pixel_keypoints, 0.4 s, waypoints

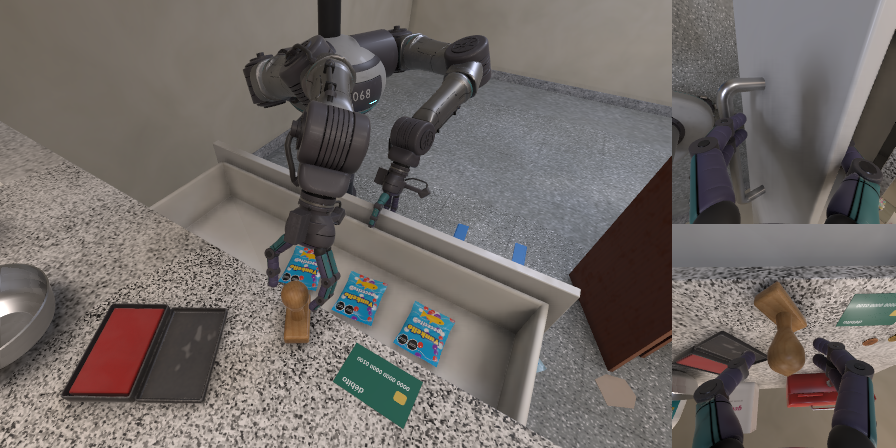R -46 74 373, -25 93 28, 89 33 -32, 47, tips 0 -30 96, 8 29 97, -8 29 97. L 86 -5 646, -32 91 25, -45 9 -89, 66, tips 0 42 95, 8 -36 97, -8 -36 97. Camera 545, 1 -71 -71

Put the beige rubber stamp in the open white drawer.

R483449501445589489473609513t500515500i500484500m500484500 L580383569553466582562465552t500491501i500500500m500500500
